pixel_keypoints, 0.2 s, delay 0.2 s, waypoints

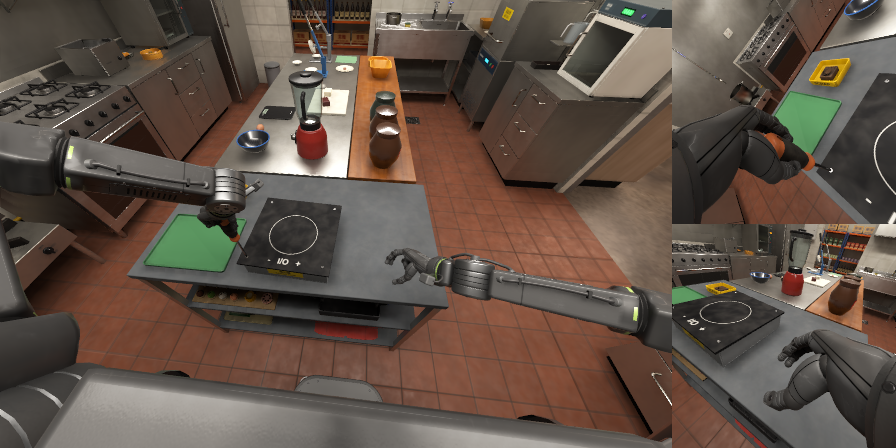R 153 127 602, -52 57 64, -11 -78 61, 44, tips 13 11 105, 20 68 105, 6 68 105, -8 34 55, -18 33 50. L -287 3 597, -1 63 78, 88 38 -30, 25, tips 13 -19 104, 21 -56 105, 5 -58 106, -9 -36 47, -18 -35 43. Base. Head 6 52. Camera 723, 0 -62 -78

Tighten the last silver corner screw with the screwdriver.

R590536501559588495553551504t499500500i500500500r500500499l500500500 L373452501394506502389497501t502480494i499509497m499511496r500500500l501501501 B501500500
